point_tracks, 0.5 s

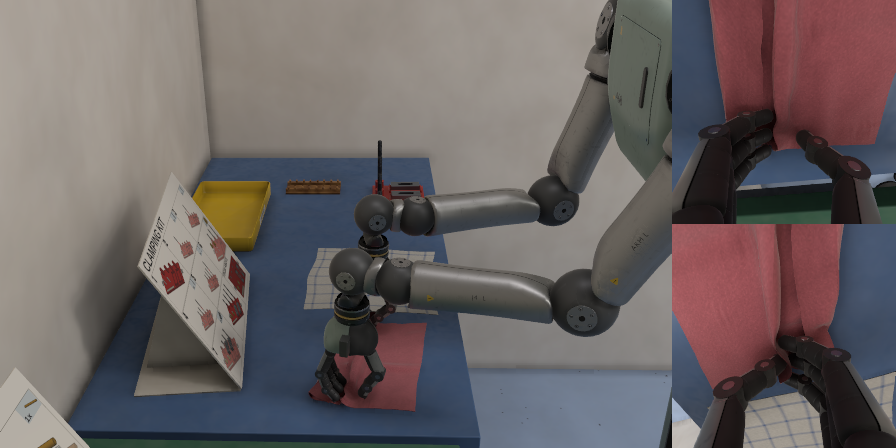R 70 192 1521, -1 90 44, -97 -12 22, 0, tips 0 -6 142, 23 3 144, 0 12 147, -23 3 144. L 26 287 1331, -1 90 43, 96 12 -24, 26, tips 0 23 145, 23 -21 147, 0 -21 146, -23 -21 147. Base. Camera 1699, -2 -90 -43
0: (371.7, 266.3, 1.468)
1: (374.9, 319.0, 1.519)
2: (365.1, 317.6, 1.523)
3: (0.000, -0.006, 0.142)
4: (0.023, 0.003, 0.144)
5: (0.000, 0.012, 0.147)
6: (-0.023, 0.003, 0.144)
10: (350.5, 328.8, 1.279)
11: (362.2, 388.4, 1.326)
12: (336.9, 383.9, 1.337)
13: (0.000, 0.023, 0.145)
14: (0.023, -0.021, 0.147)
15: (0.000, -0.021, 0.146)
16: (-0.023, -0.021, 0.147)
base: (0.000, 0.000, 0.000)

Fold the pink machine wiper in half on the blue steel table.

0: (371.9, 266.3, 1.468)
1: (375.0, 319.0, 1.519)
2: (365.3, 317.6, 1.523)
3: (0.000, 0.001, 0.139)
4: (0.023, 0.002, 0.144)
5: (0.000, 0.003, 0.144)
10: (350.4, 334.3, 1.285)
11: (362.0, 393.4, 1.331)
12: (336.7, 388.8, 1.342)
15: (0.000, -0.020, 0.146)
